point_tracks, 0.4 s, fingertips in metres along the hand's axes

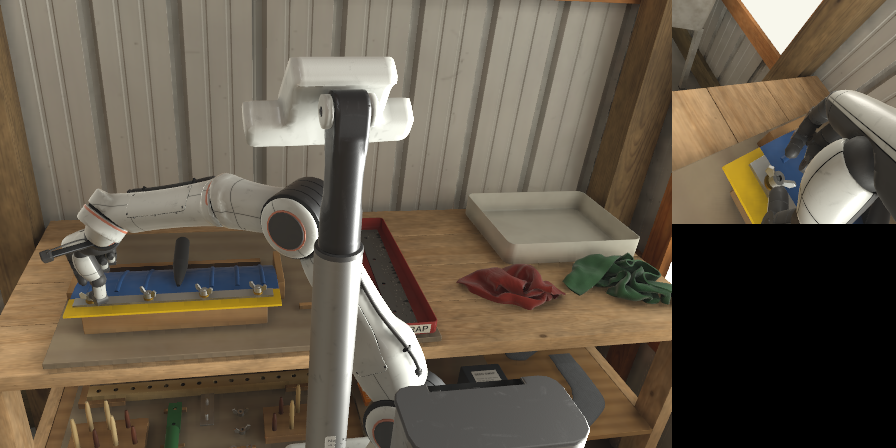R -532 148 1267, -7 84 53, -64 -45 62, 25, tips 23 34 155, 24 99 157, 9 62 105, -14 57 94, -30 55 85. Base. Camera 861, 6 -88 -47
0: (80.3, 245.7, 1.203)
1: (93.0, 296.7, 1.253)
2: (85.2, 285.9, 1.281)
3 thumb: (0.023, 0.034, 0.155)
4 index: (0.024, 0.099, 0.157)
5 middle: (0.009, 0.062, 0.105)
6 ring: (-0.014, 0.057, 0.094)
7 little: (-0.030, 0.055, 0.085)
base: (0.000, 0.000, 0.000)

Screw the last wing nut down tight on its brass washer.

0: (79.2, 237.2, 1.196)
1: (91.0, 290.6, 1.243)
2: (80.0, 274.3, 1.281)
3 thumb: (0.024, 0.022, 0.176)
4 index: (0.021, 0.110, 0.177)
5 middle: (0.009, 0.062, 0.106)
6 ring: (-0.014, 0.058, 0.094)
7 little: (-0.030, 0.056, 0.084)
